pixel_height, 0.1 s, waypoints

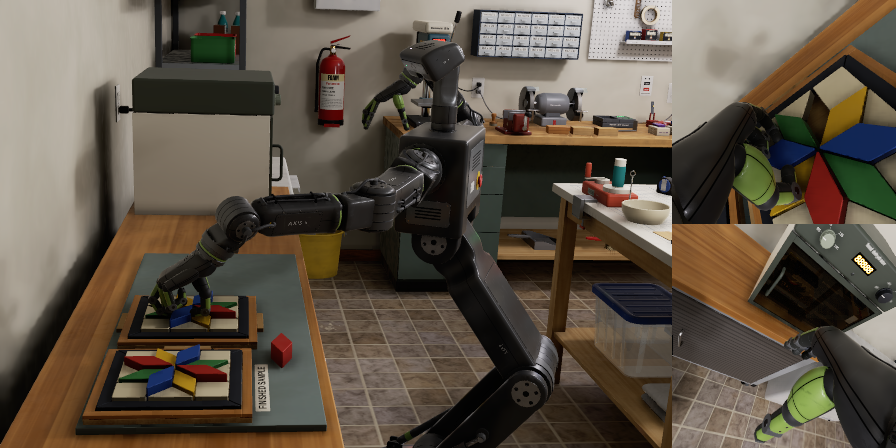R 161 354 2501, 1 100 0, -100 1 5, 96, tips 15 -12 123, 21 106 124, 4 106 125, -13 107 122, -28 104 102. L -261 576 1470, 1 100 3, 100 -1 7, 18, tips 17 -24 106, 17 -69 107, 7 -45 63, -10 -43 56, -22 -42 51. Base. Camera 615, 1 25 97, 100 -4 0

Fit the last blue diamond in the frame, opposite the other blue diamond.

R385125261500501500500t500500500 L180318040500500500504t500503500i500497500m500500500r500500500l501501501 B500500500
